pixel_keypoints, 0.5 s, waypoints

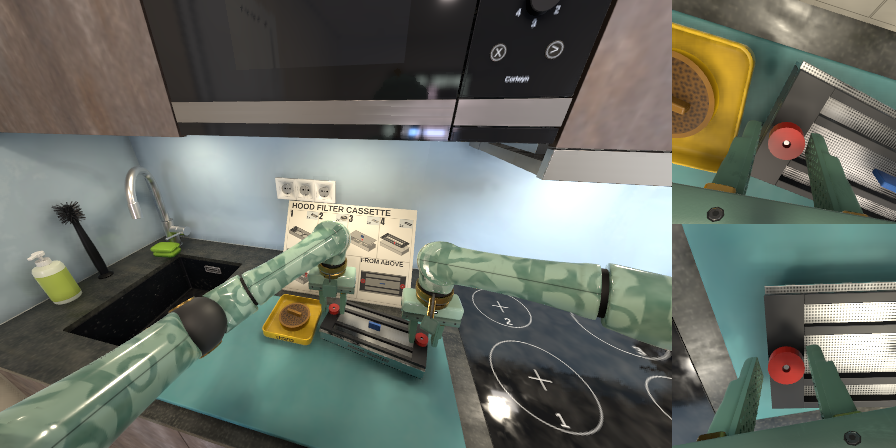R 197 259 509, 2 90 44, -98 -8 20, 38. L -7 219 590, 1 90 45, 99 6 -15, 38. Base. Camera 537, 0 -89 -45

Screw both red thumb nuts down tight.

R594609498591656548579681451 L496568502503612542490632460 B500500500
